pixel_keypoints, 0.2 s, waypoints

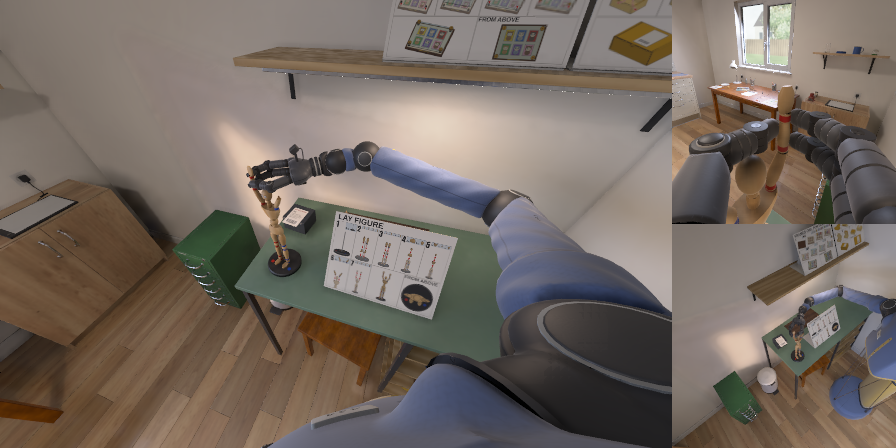R -250 -135 696, -97 25 -8, -23 -67 70, 9, tips 0 -16 176, 15 15 178, -15 17 178. Base. Head -22 44. Camera 780, 0 -72 -69

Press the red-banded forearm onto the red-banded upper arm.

R456416521419436506418431495t500508497i500493498m500491497 B500500500
